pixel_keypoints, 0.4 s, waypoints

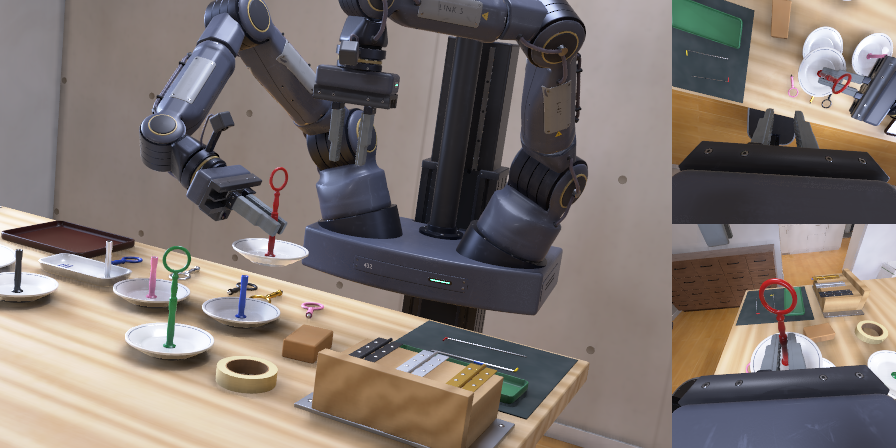R -89 2 1322, 77 56 -31, -45 13 -88, 9. L 17 -99 1319, -12 97 20, -95 -18 27, 28. Camera 1223, 12 -97 -21

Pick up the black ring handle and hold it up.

R323426479372498452360500460 L529282501504406487533408515
